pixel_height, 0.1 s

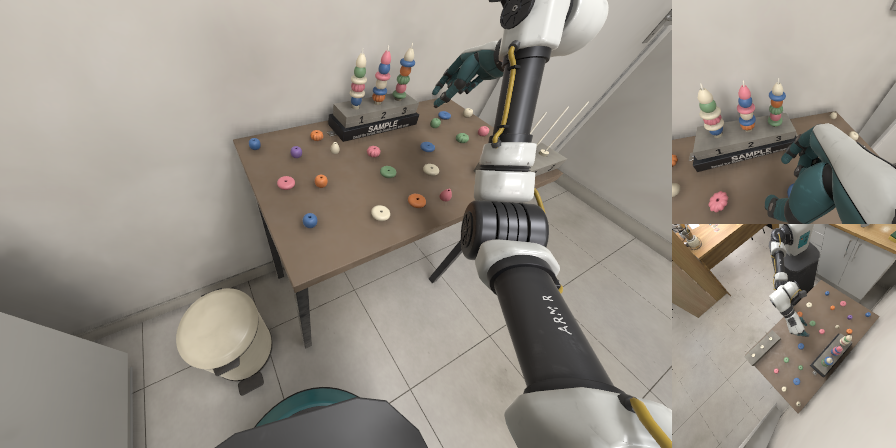R 247 241 569, -48 87 9, 18 0 98, 28, tips 15 17 124, 15 76 125, 7 44 74, -10 40 66, -21 39 59. Base. Head -14 37. Camera 409, 5 79 61, 100 -6 0

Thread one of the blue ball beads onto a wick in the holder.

R410097154500490499501t499500500i500500500m500500500r500500500l500500500 B500500500
